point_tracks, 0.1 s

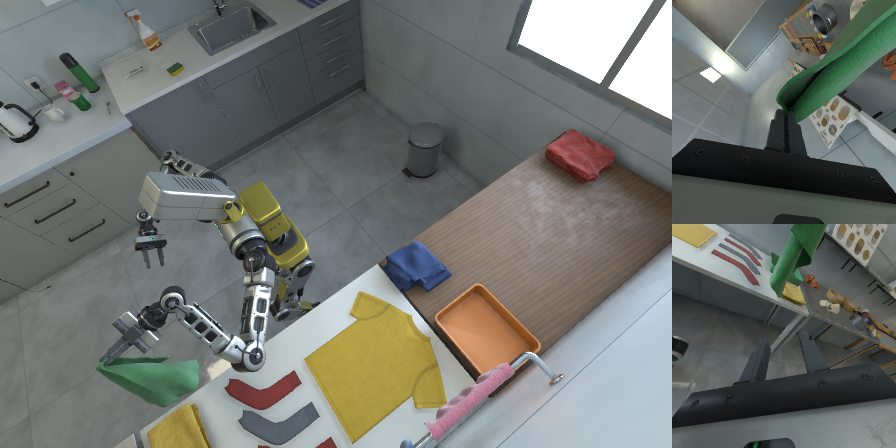R -743 165 1337, 32 92 -20, -70 9 -71, 41. L -586 346 833, -70 68 -22, 68 73 11, 3. Base. Camera 1345, -14 -50 -86
0: (148.3, 236.0, 1.361)
1: (162.3, 261.9, 1.358)
2: (146.2, 264.5, 1.315)
10: (145.1, 322.7, 0.860)
11: (109.8, 360.9, 0.835)
12: (103.1, 354.9, 0.832)
base: (0.000, 0.000, 0.000)

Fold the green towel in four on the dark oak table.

0: (149.3, 236.6, 1.365)
1: (162.6, 262.7, 1.358)
2: (146.1, 265.3, 1.320)
10: (134.5, 318.8, 0.867)
11: (102.3, 355.6, 0.853)
12: (95.4, 350.4, 0.849)
